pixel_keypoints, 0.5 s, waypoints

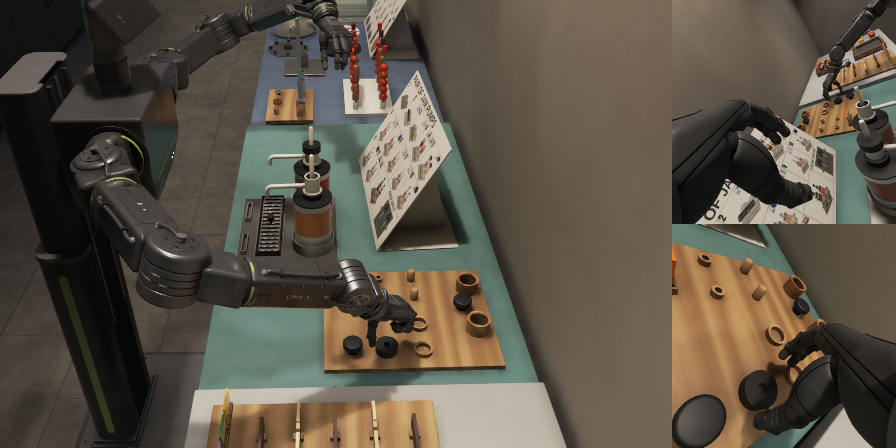R 98 205 1251, 1 81 59, 82 -34 46, 60, tips 13 3 105, 20 76 106, 5 76 106, -8 34 56, -18 33 50. L -8 -379 1591, 1 98 22, -51 -19 84, 54, tips 13 -6 105, 20 -73 105, 6 -73 105, -8 -34 55, -18 -33 50. Base. Camera 957, -1 -81 -58

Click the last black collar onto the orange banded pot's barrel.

R552593505535677506565652504t500505500i500496500m500495500r500500499l500500500 L495184500487263502504262498t500500500i500500500m500500500r500500500l500500500 B500500500
